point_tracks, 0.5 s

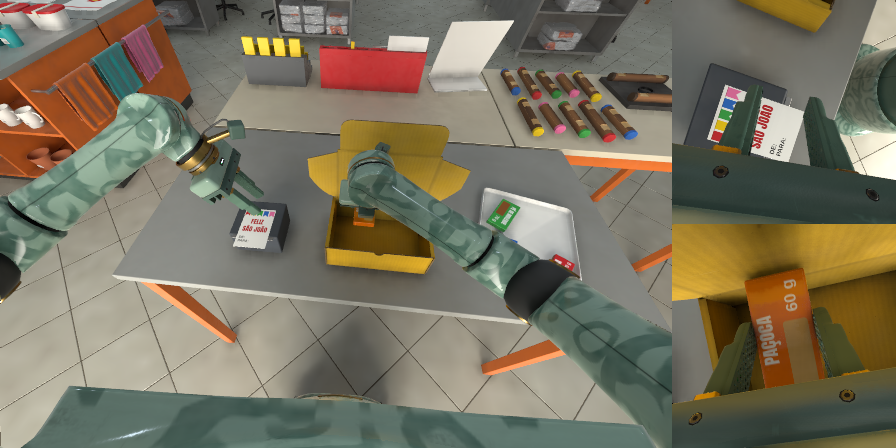R 70 -48 633, 6 11 99, 99 9 -7, 48. L -167 -48 547, 50 50 71, 3 80 -60, 36. Base. Camera 604, 0 -59 -81
0: (367.4, 191.4, 0.514)
1: (350.1, 201.9, 0.636)
2: (378.5, 204.2, 0.631)
10: (205.1, 161.1, 0.463)
11: (252.0, 210.4, 0.531)
12: (256.1, 190.1, 0.564)
base: (0.000, 0.000, 0.000)

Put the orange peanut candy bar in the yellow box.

0: (364.8, 220.7, 0.581)
1: (350.2, 225.2, 0.703)
2: (374.8, 227.3, 0.698)
10: (205.2, 161.1, 0.463)
11: (252.1, 210.4, 0.531)
12: (256.2, 190.1, 0.564)
